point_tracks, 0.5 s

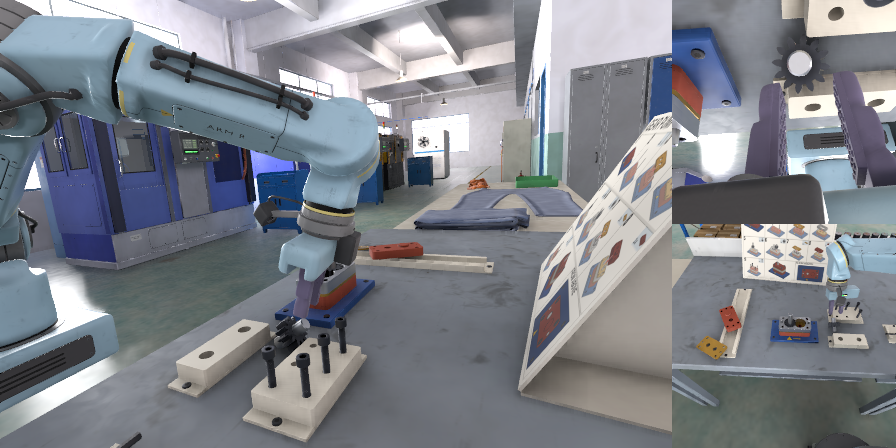R -31 92 448, -19 95 25, -29 19 -94, 27. Camera 237, -8 -98 -18
0: (328.5, 204.7, 0.418)
1: (316.8, 288.1, 0.470)
2: (303.8, 302.3, 0.426)

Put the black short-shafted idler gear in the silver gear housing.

0: (324.6, 226.4, 0.424)
1: (313.5, 306.2, 0.477)
2: (300.4, 322.1, 0.432)
